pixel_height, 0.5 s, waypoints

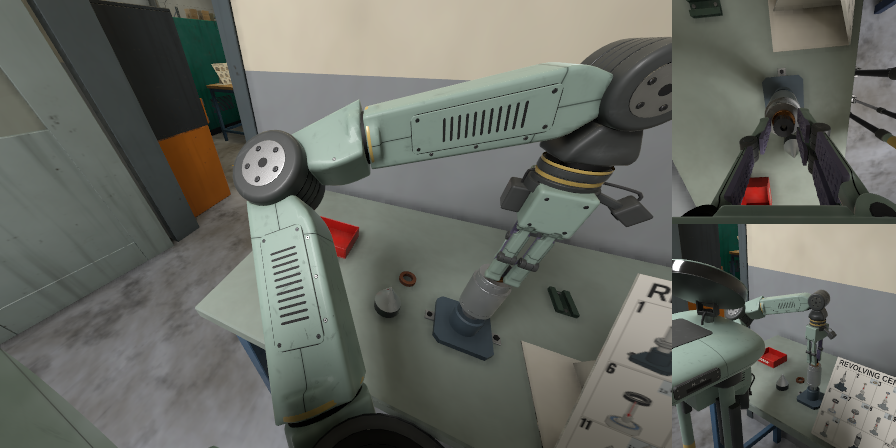R 272 273 242, 0 100 0, -48 0 -88, 33. Base. Camera 481, 0 62 78, 100 0 0

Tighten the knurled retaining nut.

R504262207500371500500 B500500500
